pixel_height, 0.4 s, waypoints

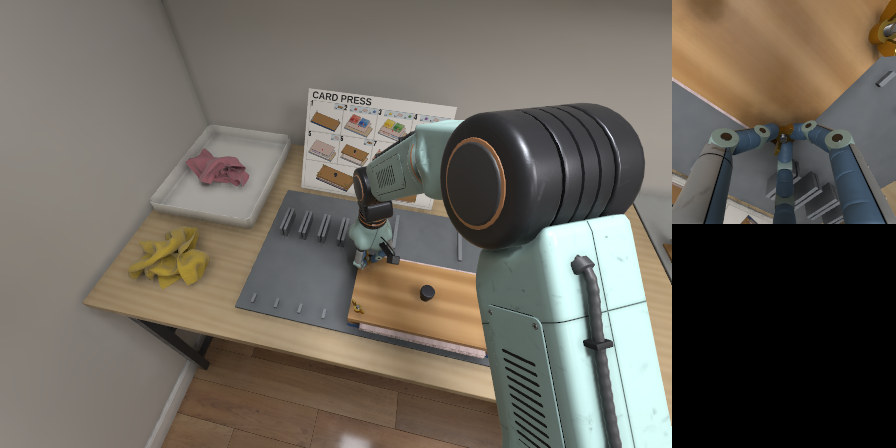R 77 663 408, 0 100 -3, -100 0 6, 11, tips 0 -15 144, 12 7 144, -10 7 143. Base. Camera 738, 0 79 61, 100 0 0

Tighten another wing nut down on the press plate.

R366258073500587498489t500511495i484490490m512492493
